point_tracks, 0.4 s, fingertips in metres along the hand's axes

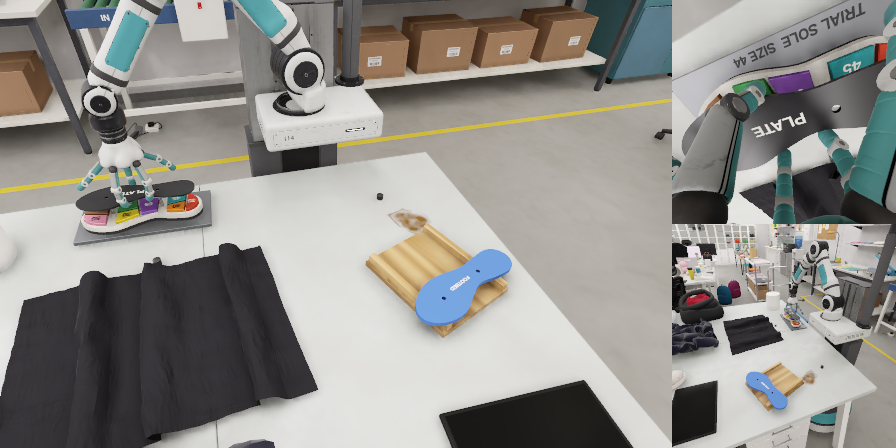R -532 -93 1093, -2 75 66, 48 58 -66, 81, tips 0 -44 156, 110 -36 131, 29 41 153, -30 42 154, -117 -38 124. Base. Camera 765, 2 -75 -66
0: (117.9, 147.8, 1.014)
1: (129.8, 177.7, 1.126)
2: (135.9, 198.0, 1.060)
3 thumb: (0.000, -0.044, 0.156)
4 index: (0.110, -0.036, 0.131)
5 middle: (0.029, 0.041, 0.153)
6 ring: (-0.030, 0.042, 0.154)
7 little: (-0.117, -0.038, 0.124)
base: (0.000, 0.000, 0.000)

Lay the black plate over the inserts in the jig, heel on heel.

0: (119.6, 150.1, 1.020)
1: (131.8, 181.1, 1.127)
2: (136.9, 198.3, 1.071)
3 thumb: (0.000, -0.032, 0.154)
4 index: (0.111, -0.036, 0.129)
5 middle: (0.028, 0.034, 0.152)
6 ring: (-0.029, 0.034, 0.153)
7 little: (-0.118, -0.038, 0.124)
